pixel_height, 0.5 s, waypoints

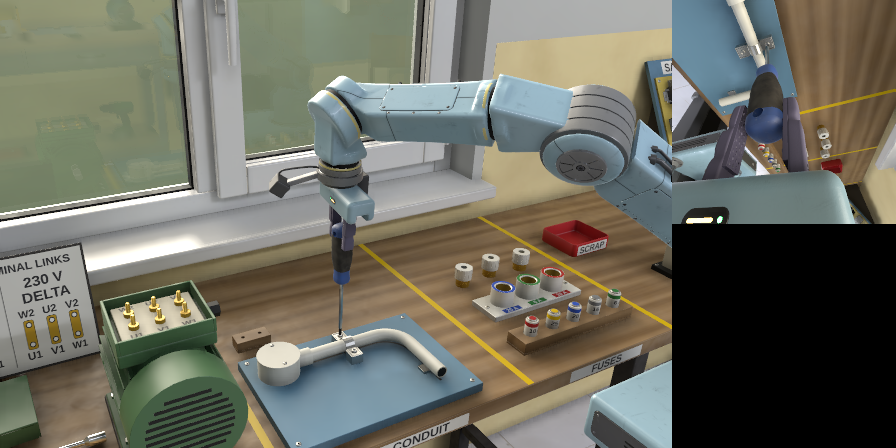R 6 430 900, -3 100 8, -43 -8 90, 32. Base. Camera 651, 0 42 91, 100 -1 0

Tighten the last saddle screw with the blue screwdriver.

R341231217500562501468 B500500500
